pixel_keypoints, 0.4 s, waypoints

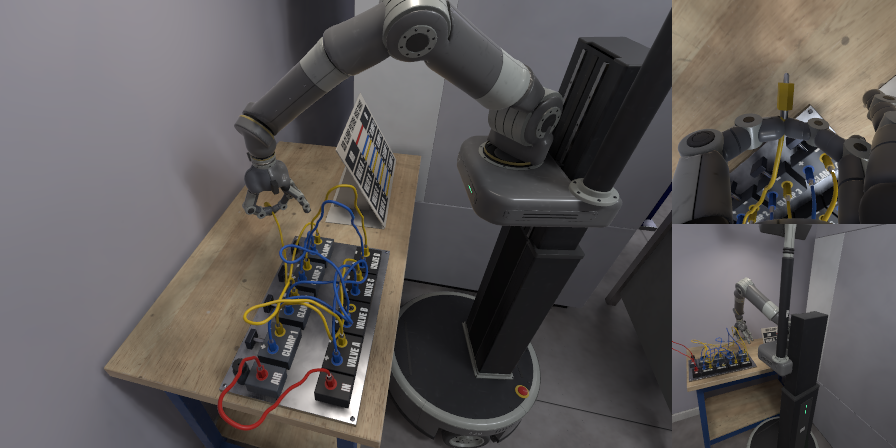R -180 -33 1007, -2 68 73, 87 -36 35, 0, tips 0 -11 158, 30 94 177, 0 8 160, -30 94 176. Base. Camera 747, -2 -76 -65

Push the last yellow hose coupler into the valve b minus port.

R423418460423476454428470460t500517488i500501499m500474480r500500500 B500500500
